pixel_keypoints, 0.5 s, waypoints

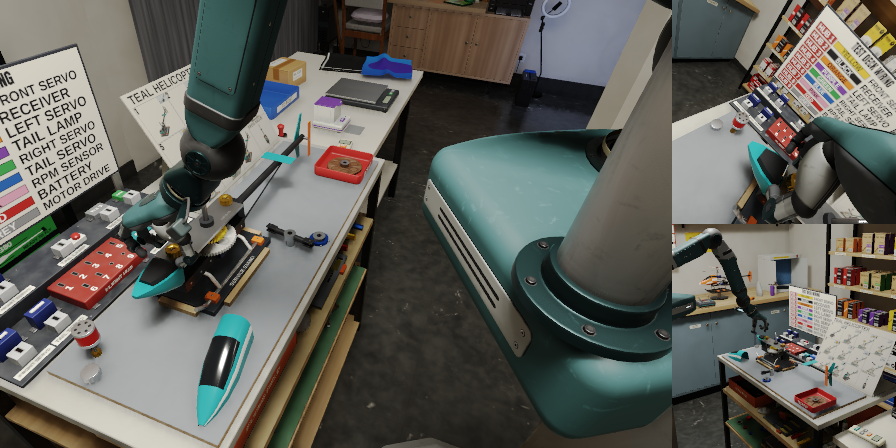R -270 57 622, -4 78 63, -96 -20 18, 33, tips 15 14 112, 15 81 113, 6 44 74. Base. Camera 604, 5 -78 -63

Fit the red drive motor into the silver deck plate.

R214548450261638461230631451t500502498i500497498m500500499 B500500500
